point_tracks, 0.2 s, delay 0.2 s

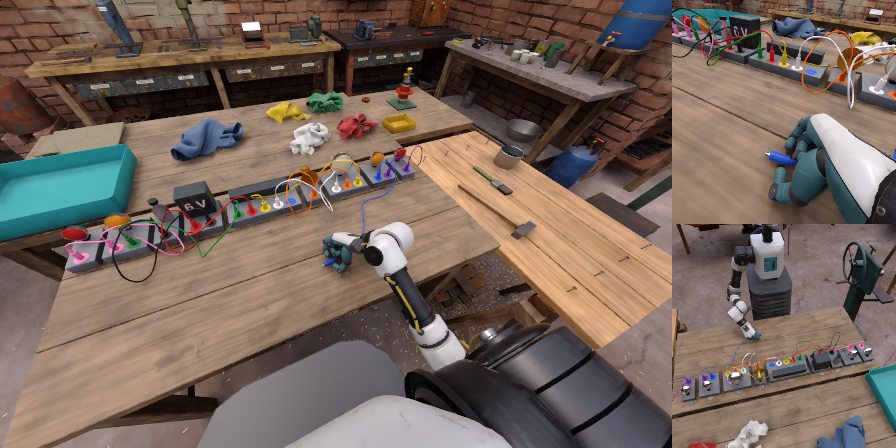R -19 113 663, -46 75 48, -53 -66 52, 17, tips 17 24 106, 17 68 108, 6 43 75, -10 41 66, -22 39 60. Base. Camera 1390, 3 -63 -77
0: (348.5, 231.7, 0.605)
1: (332.0, 266.0, 0.653)
2: (325.5, 256.6, 0.672)
3: (0.017, 0.024, 0.106)
4: (0.017, 0.068, 0.108)
5: (0.006, 0.043, 0.075)
6: (-0.010, 0.041, 0.066)
7: (-0.022, 0.039, 0.060)
base: (0.000, 0.000, 0.000)

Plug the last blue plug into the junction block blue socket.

0: (347.5, 234.1, 0.611)
1: (330.1, 266.3, 0.663)
2: (325.9, 260.2, 0.675)
3: (0.018, 0.035, 0.103)
4: (0.019, 0.056, 0.104)
5: (0.006, 0.043, 0.071)
6: (-0.010, 0.041, 0.063)
7: (-0.021, 0.039, 0.057)
